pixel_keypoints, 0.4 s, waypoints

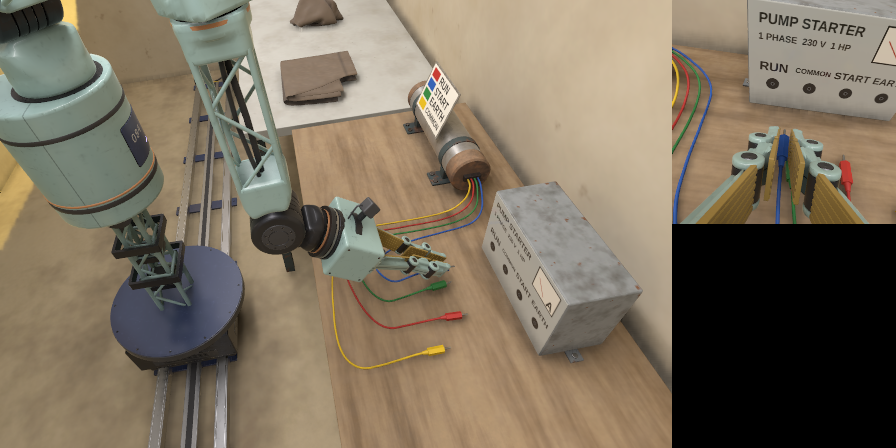R 193 77 834, 85 25 46, 15 71 -68, 12. Camera 740, -8 -68 -73

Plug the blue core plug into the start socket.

R584570423631583426635595434
